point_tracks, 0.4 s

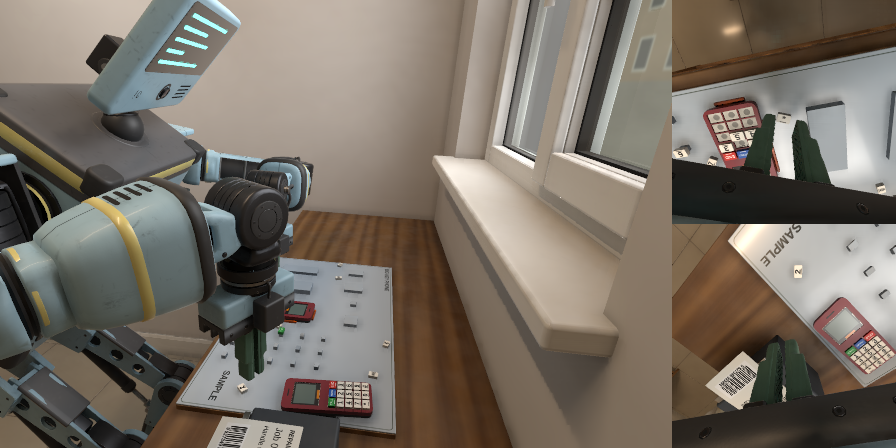R -109 183 497, -5 94 34, 60 -24 76, 6. L -146 124 838, -4 94 34, 52 -27 81, 19. Base. Camera 460, 4 -94 -34
0: (247.6, 282.0, 0.456)
1: (242.6, 369.8, 0.487)
2: (257.9, 359.4, 0.507)
10: (267.0, 228.4, 0.797)
11: (273.9, 276.5, 0.854)
12: (262.1, 283.5, 0.823)
base: (0.000, 0.000, 0.000)

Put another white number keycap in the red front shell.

0: (247.9, 281.9, 0.456)
1: (242.2, 370.2, 0.486)
2: (258.7, 358.9, 0.508)
10: (267.3, 238.6, 0.806)
11: (274.2, 285.5, 0.863)
12: (262.4, 292.8, 0.831)
